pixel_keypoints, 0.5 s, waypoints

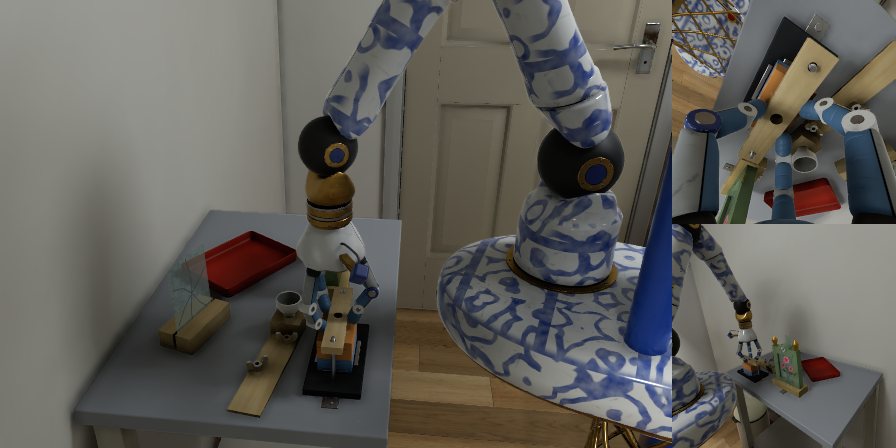R -5 127 900, 2 89 45, -99 -3 11, 36, tips 0 -28 147, 22 12 146, -22 12 145. Base. Camera 608, 0 -89 -46

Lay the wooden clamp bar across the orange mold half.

R494528504516640504475636504t500498500i501501500m498500500
